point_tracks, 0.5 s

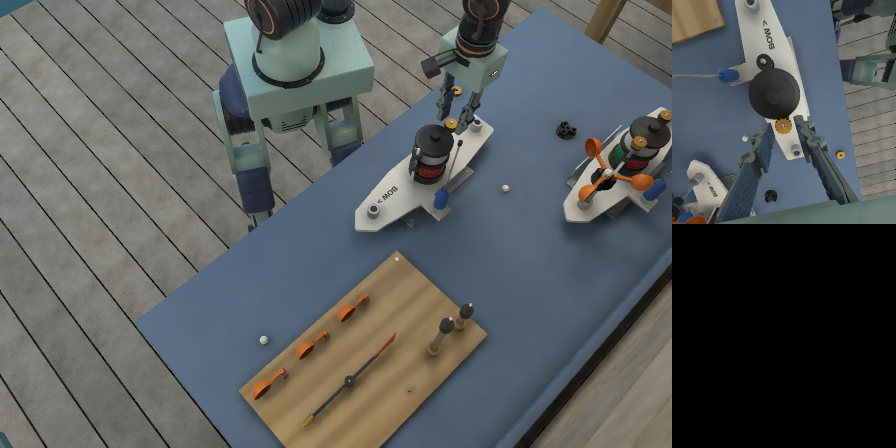R 222 -202 1042, 0 47 88, -67 -66 35, 33. Base. Camera 1004, 0 -47 -88
0: (466.1, 70.1, 0.936)
1: (463.2, 124.1, 1.032)
2: (442.2, 107.4, 1.051)
base: (0.000, 0.000, 0.000)

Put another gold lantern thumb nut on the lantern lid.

0: (467.6, 64.2, 0.924)
1: (464.8, 119.2, 1.021)
2: (443.3, 102.6, 1.039)
